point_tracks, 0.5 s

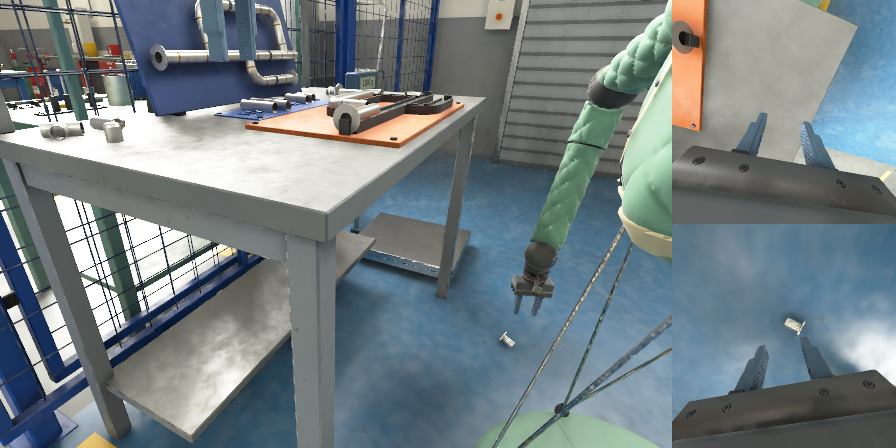R 623 285 1219, -1 90 43, -99 -7 13, 46. L -124 -210 447, -1 90 43, -39 39 -84, 46. Camera 943, 1 -90 -43
0: (532.8, 279.0, 1.168)
1: (534.9, 310.6, 1.215)
2: (513.8, 308.6, 1.223)
10: (220.2, -74.7, 0.396)
11: (214.6, 49.1, 0.420)
12: (248.7, 49.2, 0.475)

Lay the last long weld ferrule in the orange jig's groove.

0: (521.9, 294.1, 1.212)
1: (520.2, 319.7, 1.279)
2: (507.8, 326.2, 1.249)
10: (220.1, -75.1, 0.396)
11: (214.5, 48.9, 0.419)
12: (248.6, 49.0, 0.475)
